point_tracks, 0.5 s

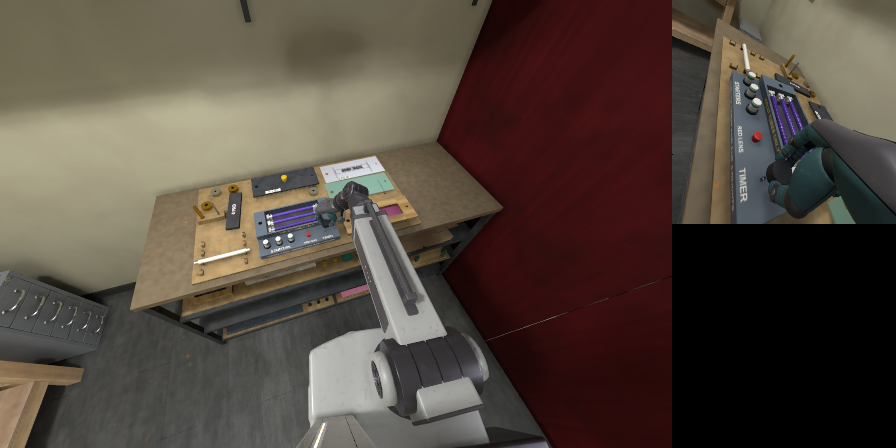R -42 -6 925, 1 60 80, -91 -32 25, 24, tips 15 28 121, 23 67 123, 6 67 122, -8 28 64, -17 31 57. Base. Camera 1658, 0 -60 -80
0: (323.5, 201.9, 0.829)
1: (329.7, 223.3, 0.919)
2: (320.1, 219.9, 0.930)
3: (0.015, 0.028, 0.121)
4: (0.023, 0.067, 0.123)
5: (0.006, 0.067, 0.122)
6: (-0.008, 0.028, 0.064)
7: (-0.017, 0.031, 0.057)
base: (0.000, 0.000, 0.000)

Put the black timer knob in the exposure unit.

0: (323.2, 205.8, 0.842)
1: (328.1, 225.6, 0.936)
2: (321.2, 224.4, 0.940)
3: (0.016, 0.042, 0.117)
4: (0.022, 0.059, 0.122)
5: (0.006, 0.060, 0.120)
6: (-0.008, 0.028, 0.063)
7: (-0.016, 0.031, 0.057)
